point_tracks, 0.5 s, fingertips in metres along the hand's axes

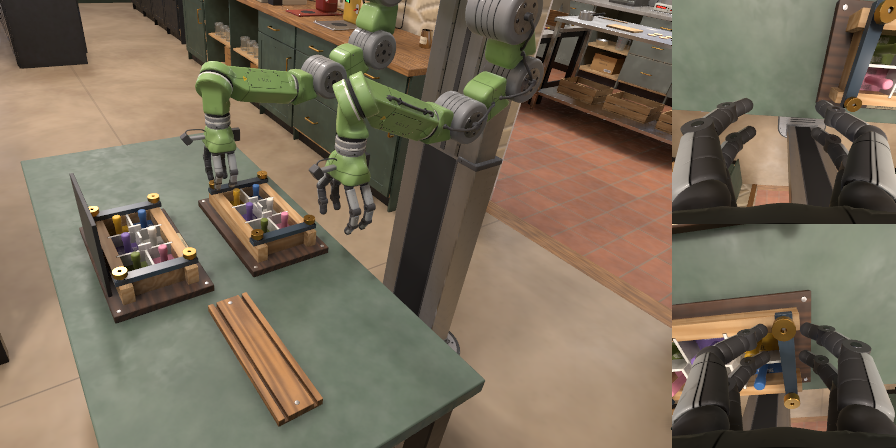R -297 -115 1223, -9 83 55, -49 -52 70, 36, tips 18 -25 146, 18 26 147, -18 26 147, -18 -25 146. L 14 -17 990, -9 83 55, -59 -49 64, 69, tips 18 43 147, 18 -43 146, -18 -42 146, -18 42 147. Base. Camera 697, 9 -83 -55
0: (217.7, 135.1, 1.157)
1: (223.5, 183.4, 1.204)
2: (216.6, 173.7, 1.243)
3 thumb: (0.018, -0.025, 0.146)
4 index: (0.018, 0.026, 0.147)
5 middle: (-0.018, 0.026, 0.147)
6 ring: (-0.018, -0.025, 0.146)
10: (347.5, 163.3, 0.924)
11: (329.1, 205.1, 1.018)
12: (354.9, 225.4, 0.961)
13 thumb: (0.018, 0.043, 0.147)
14 index: (0.018, -0.043, 0.146)
15 middle: (-0.018, -0.042, 0.146)
16 ring: (-0.018, 0.042, 0.147)
base: (0.000, 0.000, 0.000)

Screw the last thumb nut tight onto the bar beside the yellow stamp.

0: (217.1, 136.0, 1.164)
1: (224.1, 181.6, 1.221)
2: (214.9, 176.4, 1.239)
3 thumb: (0.018, -0.016, 0.144)
4 index: (0.018, 0.013, 0.144)
5 middle: (-0.018, 0.012, 0.144)
6 ring: (-0.018, -0.013, 0.143)
10: (347.2, 163.3, 0.924)
11: (328.8, 205.1, 1.019)
12: (354.7, 225.5, 0.961)
15 middle: (-0.018, -0.043, 0.146)
16 ring: (-0.018, 0.043, 0.147)
